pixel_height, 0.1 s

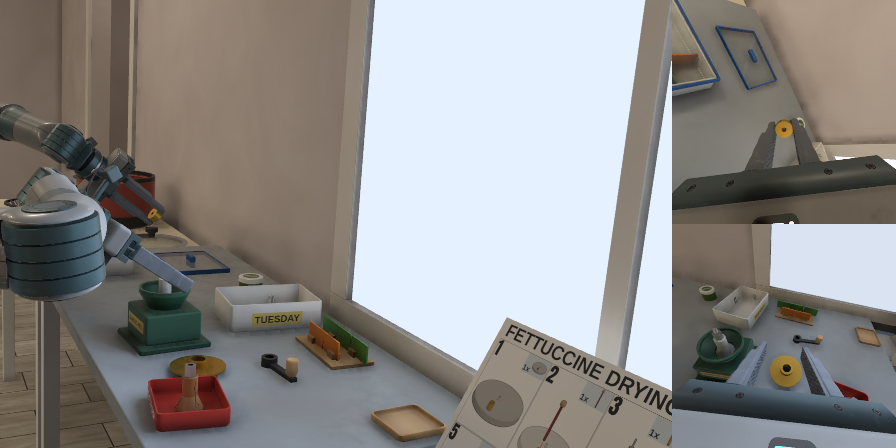R -252 349 1251, 67 58 46, 56 0 -83, 64. L -401 327 1713, 64 62 45, 68 -73 4, 29. Base. Camera 514, 1 18 98, 100 -7 0

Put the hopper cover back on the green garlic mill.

R178314105499501501500 L152213186500500500471 B500500500
